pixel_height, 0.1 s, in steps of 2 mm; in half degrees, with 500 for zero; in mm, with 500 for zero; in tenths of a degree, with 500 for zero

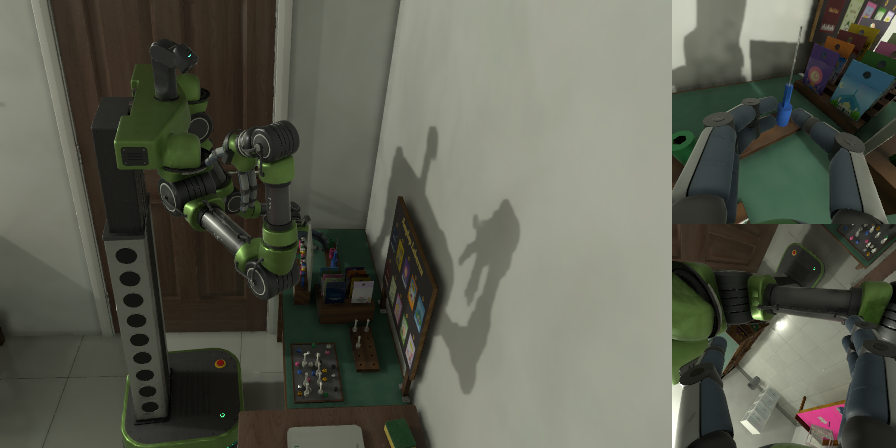R -192 662 1106, -29 90 31, 70 42 -58, 126, tips 0 -75 146, 12 74 147, -12 74 147. L 72 1357 1811, 84 24 -49, -49 -7 -87, 15, tips 0 17 145, 12 -16 147, -12 -16 147. Base. Camera 2165, 5 56 82, 100 -9 0

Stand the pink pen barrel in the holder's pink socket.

R228182752 L320244406481475520499t500500500i500500500m500500500 B500500500
